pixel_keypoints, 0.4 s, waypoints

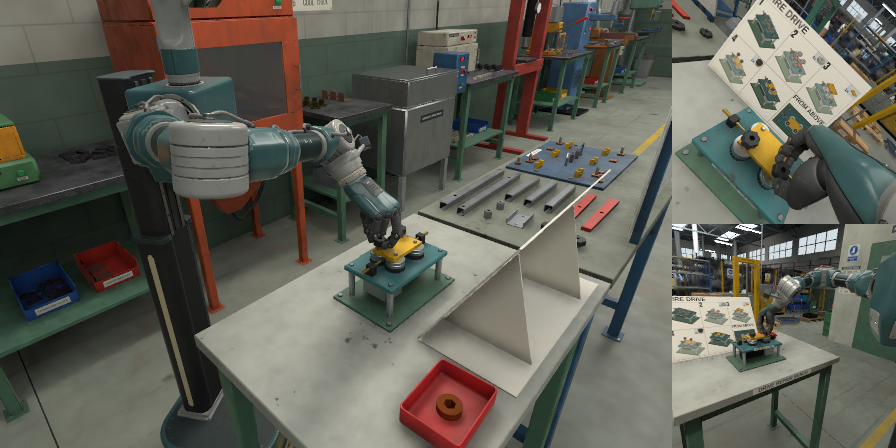R 92 32 859, 2 88 48, 84 24 -49, 19, tips 13 30 124, 24 63 125, 5 64 125, -10 42 56, -22 41 51. Base. Camera 566, -3 -89 -46

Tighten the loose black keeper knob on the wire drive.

R545443500541517500544526498t506526490i497486496m500487494r500500500l500500500 B500500500
